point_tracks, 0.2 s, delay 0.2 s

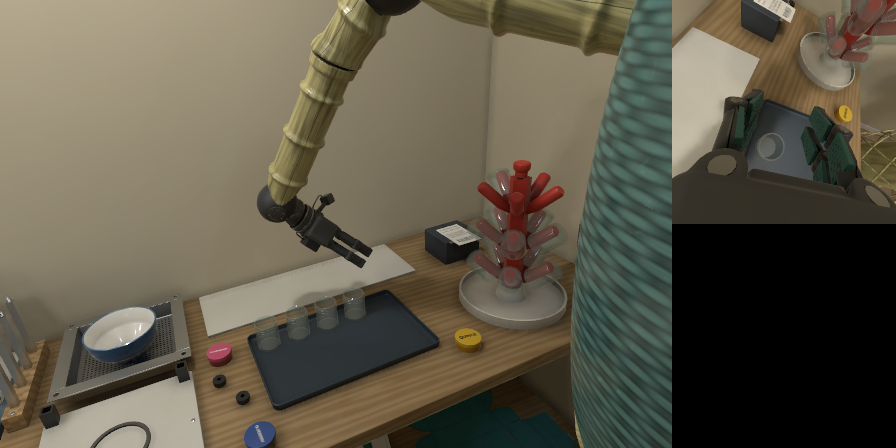R 45 66 1044, 74 48 47, 42 22 -88, 62. Camera 673, -9 -90 -42
0: (315.5, 226.3, 0.987)
1: (346.1, 246.0, 1.080)
2: (361.8, 255.4, 1.008)

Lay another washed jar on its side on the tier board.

0: (311.6, 246.6, 0.975)
1: (339.5, 264.9, 1.073)
2: (353.9, 280.1, 1.003)
